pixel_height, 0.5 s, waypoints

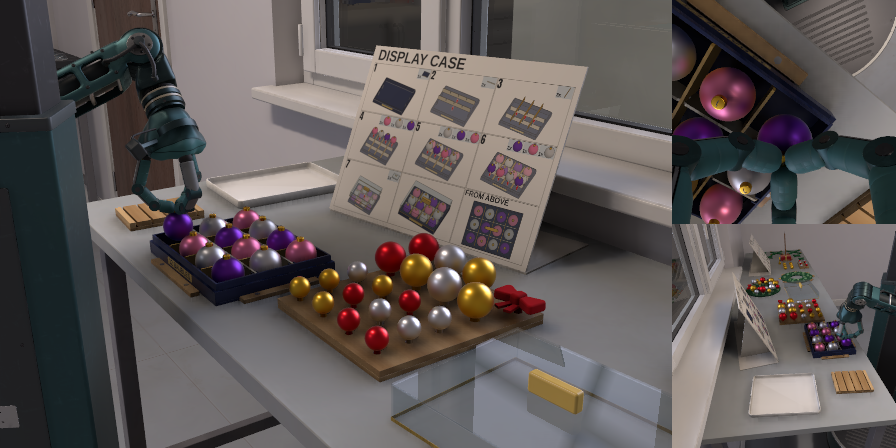R -253 381 1164, -1 100 -1, -63 0 77, 5, tips 0 -11 136, 9 5 136, -10 6 136. Base. Camera 449, -1 33 94, 100 3 0

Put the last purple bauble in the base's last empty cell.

R177218059500500497495t500505497i495496496m506495495 B500500500
